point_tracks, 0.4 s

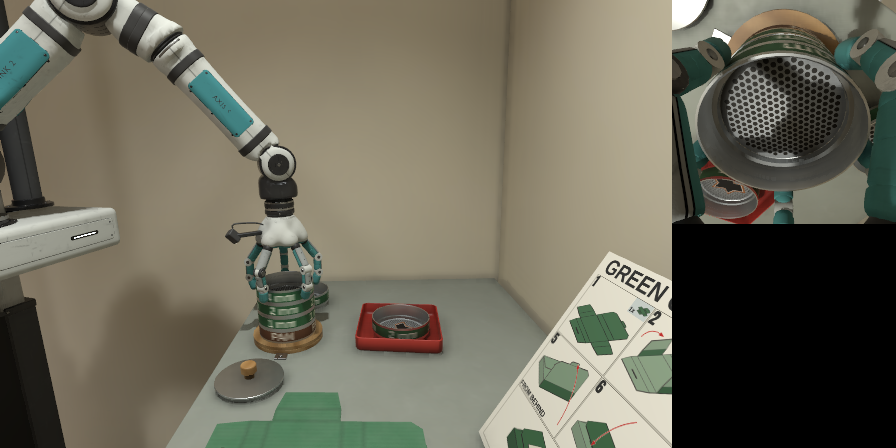R -107 126 848, 4 98 21, 49 -21 85, 119, tips 0 -69 147, 64 -22 146, 40 53 146, -39 54 146, -64 -22 146. Base. Camera 1240, -4 -98 -21
0: (280.1, 227.4, 0.822)
1: (263.0, 294.7, 0.789)
2: (302.6, 272.7, 0.906)
3: (0.000, -0.069, 0.147)
4: (0.064, -0.022, 0.146)
5: (0.040, 0.053, 0.146)
6: (-0.039, 0.054, 0.146)
7: (-0.064, -0.022, 0.146)
base: (0.000, 0.000, 0.000)

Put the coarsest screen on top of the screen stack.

0: (279.9, 227.6, 0.822)
1: (261.0, 295.9, 0.784)
2: (303.8, 272.0, 0.911)
3: (0.000, -0.074, 0.147)
4: (0.070, -0.023, 0.146)
5: (0.043, 0.059, 0.146)
6: (-0.043, 0.059, 0.146)
7: (-0.069, -0.023, 0.146)
